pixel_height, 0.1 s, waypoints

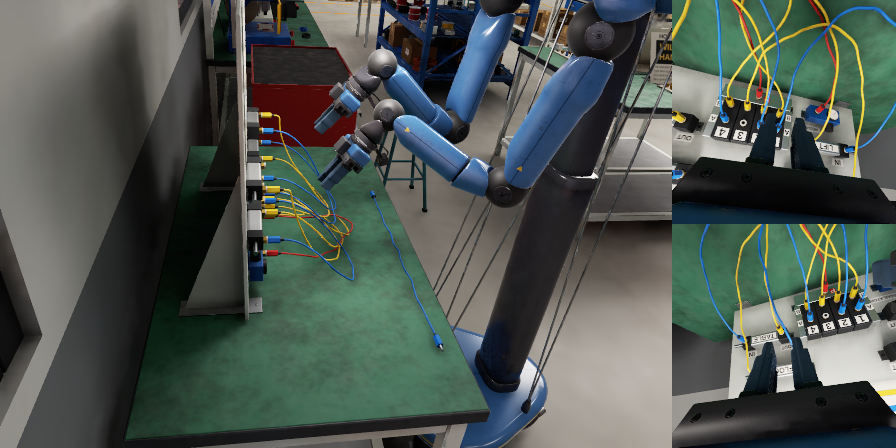R -3 504 1274, -65 76 -2, 3 0 -100, 22. L 18 589 1118, -63 76 -16, 25 0 -97, 22. Base. Camera 783, 4 54 84, 100 -7 0

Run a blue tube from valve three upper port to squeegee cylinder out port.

R339137238501530499500 L349200175500470500500 B500500500
